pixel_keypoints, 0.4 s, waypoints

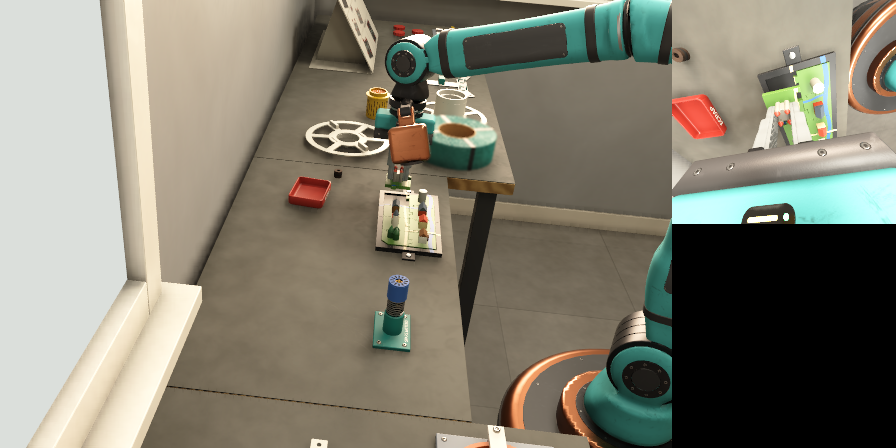R 123 -100 1384, -8 90 43, 99 13 -8, 18. Camera 685, 7 -86 -51

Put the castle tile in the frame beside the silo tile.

R566358517554443516564445517
